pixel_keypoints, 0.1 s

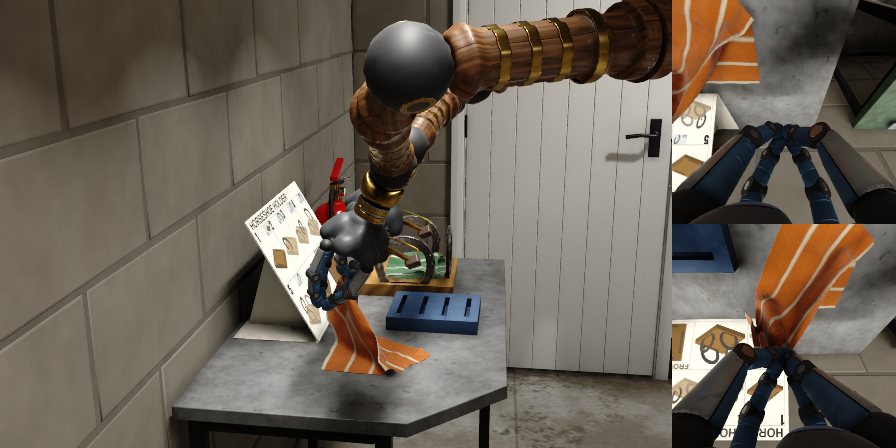R 24 89 1640, -42 85 32, -77 -14 -62, 3, tips 0 -13 179, 7 -2 183, -1 9 181, -13 1 179. L -18 139 1456, -42 85 32, 48 51 -72, 0, tips 0 9 178, 11 -2 181, -2 -10 179, -14 1 178. Base. Camera 682, -3 -97 -26

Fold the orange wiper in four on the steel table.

R532494501510567500504565502t500513493i475502486m501477486r520499488 L515535501489619501484610501t500497499i492500495m501506497r504500498 B500500500
